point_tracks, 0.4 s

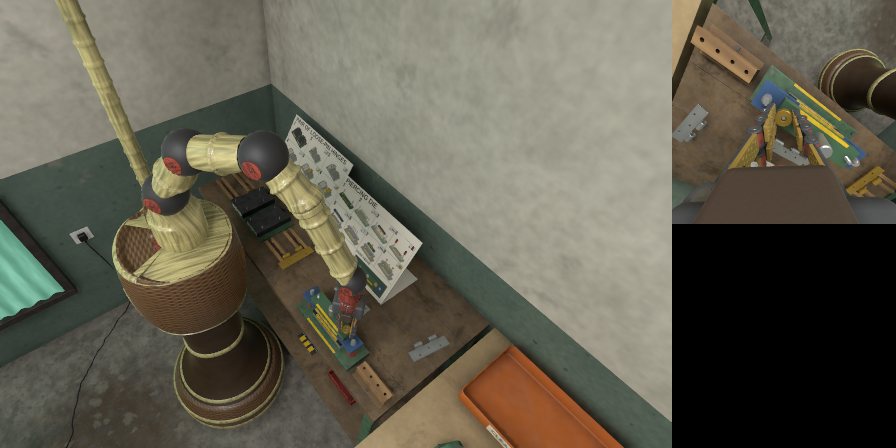R 35 331 1304, -3 65 76, -97 -20 14, 26. Base. Camera 2173, 3 -65 -76
0: (347.7, 308.3, 1.213)
1: (352.8, 328.5, 1.301)
2: (338.9, 325.2, 1.307)
base: (0.000, 0.000, 0.000)

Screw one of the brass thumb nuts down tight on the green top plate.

0: (347.8, 308.4, 1.212)
1: (347.3, 329.6, 1.298)
2: (344.6, 324.2, 1.309)
